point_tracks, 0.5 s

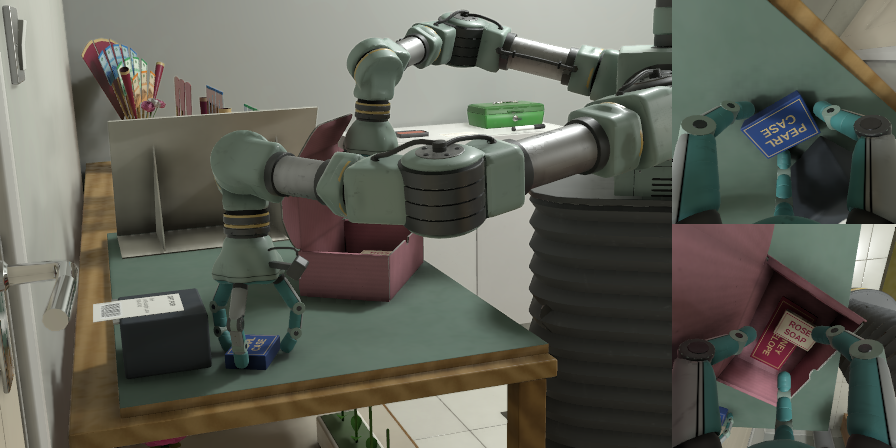R 55 -33 1474, -4 97 26, 95 12 -30, 71, tips 0 -44 146, 38 22 147, -38 22 147. L -111 161 1121, 3 99 14, -19 14 -97, 76, tips 0 46 147, 40 -23 146, -40 -23 146. Base. Camera 439, -4 -97 -23
0: (370.2, 135.3, 1.443)
1: (341.7, 200.9, 1.488)
2: (391.9, 207.0, 1.460)
3: (0.000, -0.044, 0.146)
4: (0.038, 0.022, 0.147)
5: (-0.038, 0.022, 0.147)
10: (247.2, 255.7, 1.105)
11: (240.3, 356.0, 1.075)
12: (261.2, 335.3, 1.168)
13: (0.000, 0.046, 0.147)
14: (0.040, -0.023, 0.146)
15: (-0.040, -0.023, 0.146)
base: (0.000, 0.000, 0.000)

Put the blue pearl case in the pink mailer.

0: (370.2, 135.4, 1.443)
1: (341.7, 201.0, 1.488)
2: (391.9, 207.0, 1.460)
3: (0.000, -0.043, 0.147)
5: (-0.039, 0.022, 0.147)
10: (247.1, 255.9, 1.104)
11: (242.1, 354.1, 1.083)
12: (259.4, 337.1, 1.160)
13: (0.000, 0.036, 0.147)
14: (0.032, -0.019, 0.146)
15: (-0.033, -0.019, 0.146)
